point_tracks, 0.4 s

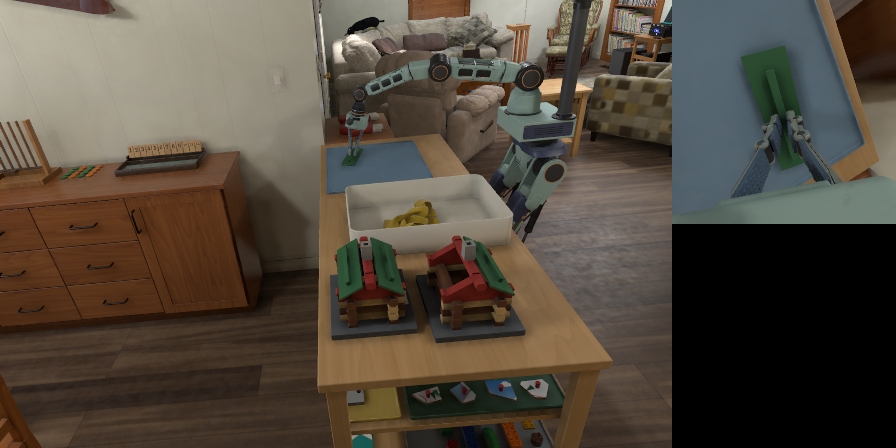R 81 -350 2095, -11 84 53, -97 -21 14, 12. Base. Camera 764, -9 -87 -49
0: (355.2, 126.2, 2.032)
1: (355.2, 150.8, 2.092)
2: (348.7, 149.5, 2.097)
base: (0.000, 0.000, 0.000)

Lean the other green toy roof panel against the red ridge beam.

0: (356.0, 121.1, 2.007)
1: (354.8, 145.7, 2.071)
2: (350.7, 145.0, 2.072)
